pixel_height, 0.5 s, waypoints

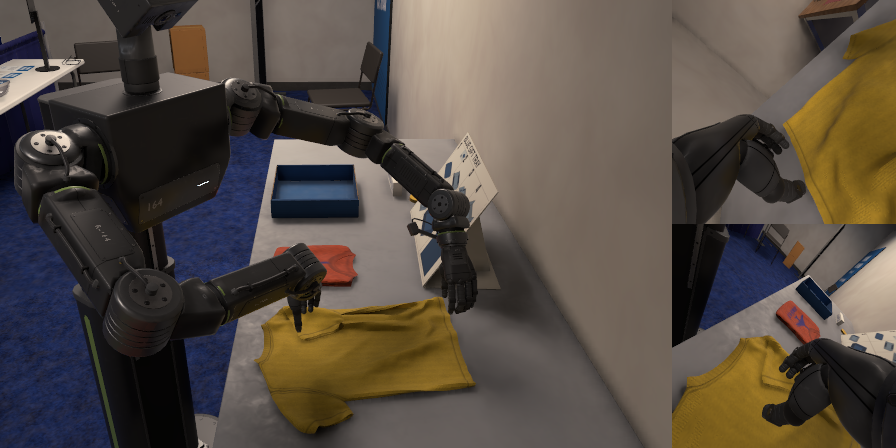R -71 710 954, 1 100 0, -3 0 100, 44, tips 13 11 104, 18 68 105, 3 68 105, -11 68 102, -23 70 92. L 242 710 1014, 0 100 0, -13 0 99, 44, tips 13 -11 104, 18 -67 106, 4 -68 105, -10 -68 102, -24 -70 92. Base. Camera 808, 0 46 89, 100 -1 0

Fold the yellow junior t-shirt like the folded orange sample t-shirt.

R306377087500500500500t500500500m501500500r500500500l499500500 L463344085500500500501t500500500i500500500m499500500r500500500l500500500 B500500500
